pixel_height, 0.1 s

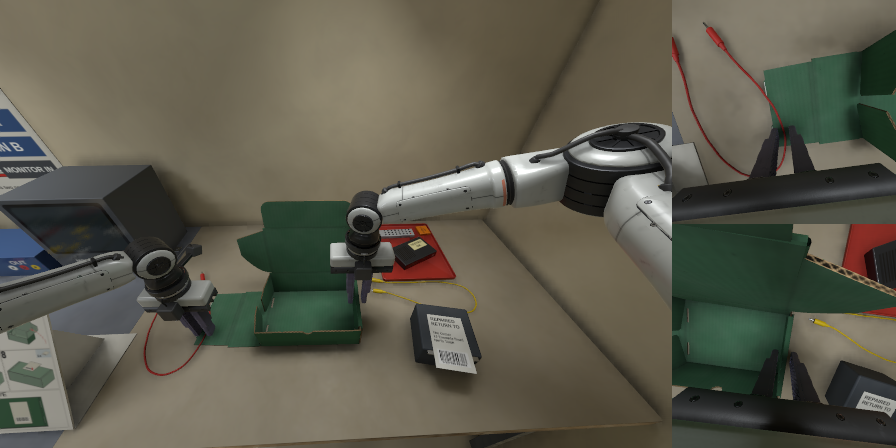R 52 490 324, 0 100 0, 100 0 2, 22. L -329 553 272, 0 100 0, 100 0 2, 19. Base. Camera 575, 0 62 78, 100 0 0

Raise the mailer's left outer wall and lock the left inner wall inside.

R356295086500500500500 L204330015 B500500500
